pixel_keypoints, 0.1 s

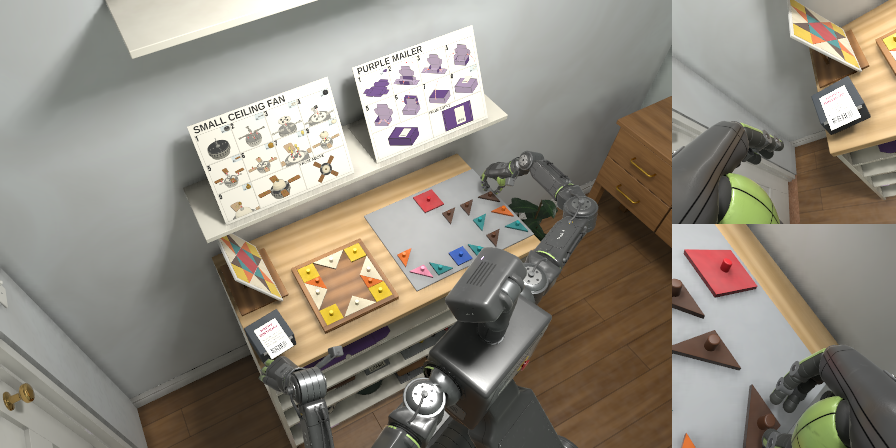R 577 -129 2005, 6 62 78, -77 -47 43, 22, tips 15 28 125, 24 65 126, 6 66 125, -10 41 66, -22 39 60. L -111 390 1324, 6 61 79, 72 52 -46, 96, tips 15 12 123, 21 -106 124, 4 -106 125, -13 -107 122, -28 -104 102. Base. Camera 2400, -5 -62 -79

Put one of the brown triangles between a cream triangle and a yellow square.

R659413500657450502649444499t500506500i500493500m500495500r500500499l500500500 L448705500471759500439713500 B500500500
